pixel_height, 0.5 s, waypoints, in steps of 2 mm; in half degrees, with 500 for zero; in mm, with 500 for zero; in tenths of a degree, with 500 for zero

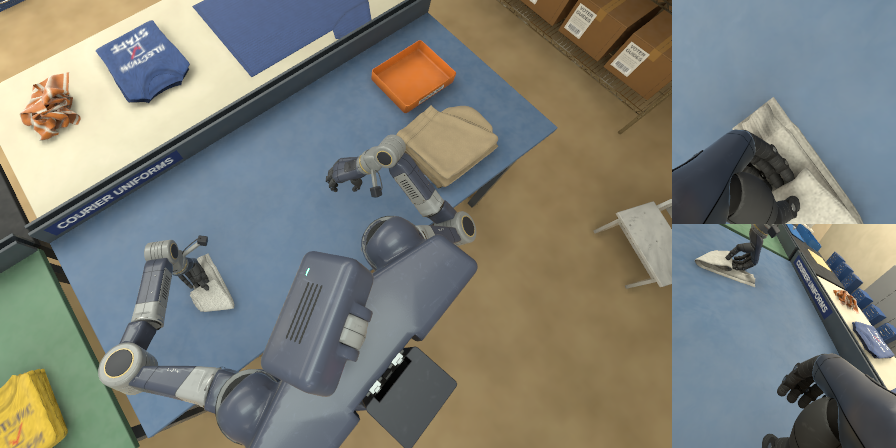R 14 1043 488, 0 100 0, -100 0 8, 44, tips 15 17 124, 21 76 125, 4 76 125, -13 77 122, -28 79 109. L -438 1175 210, 37 73 -58, 41 -69 -60, 16, tips 15 -32 124, 21 -63 125, 4 -63 125, -12 -63 121, -28 -64 109. Base. Camera 2016, -1 94 33, 100 1 0

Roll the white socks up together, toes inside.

R344187487500500500501t500500500i500500500m500500500r500500500l500500500 L204281418555500537513t500508500i500494500m500494500r500493500l500493500 B500500500
